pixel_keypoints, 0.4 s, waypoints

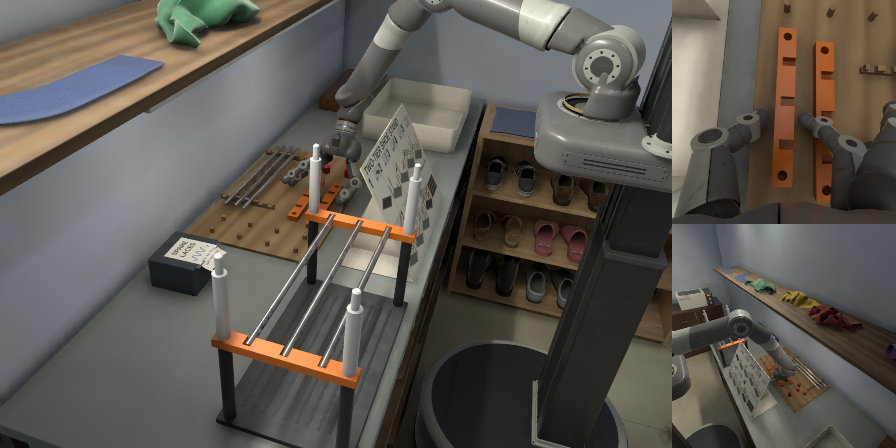R -18 -79 1570, -24 97 0, -95 -24 22, 39, tips 0 -32 175, 30 124 157, 0 30 178, -30 124 157. Base. Camera 820, 5 -84 -54

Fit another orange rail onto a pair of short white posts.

R503394500499459502487454499t500512500i500499501m500487500r500500501 B500500500
